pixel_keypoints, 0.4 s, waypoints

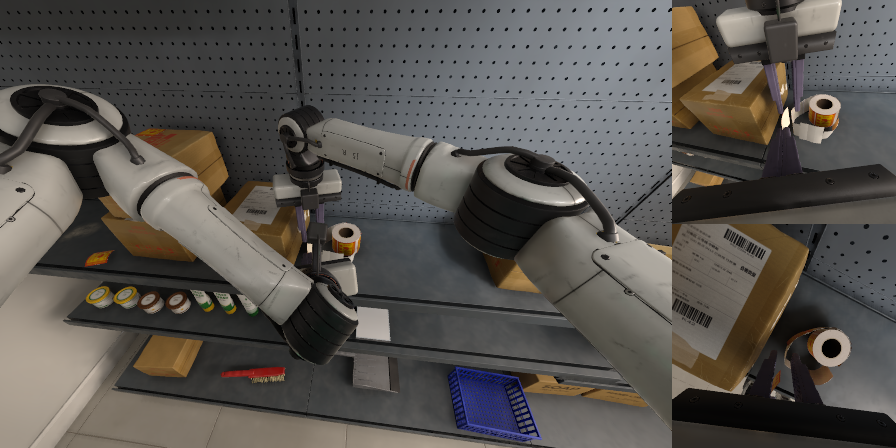R -60 26 550, -2 69 72, 98 -13 16, 26. L -59 76 487, -17 -10 98, 98 -14 15, 0. Base. Head 5 41. Camera 1371, 0 -75 -66

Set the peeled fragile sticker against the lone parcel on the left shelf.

R476484569471535562485533555 L432571305449567355437565357 E500500
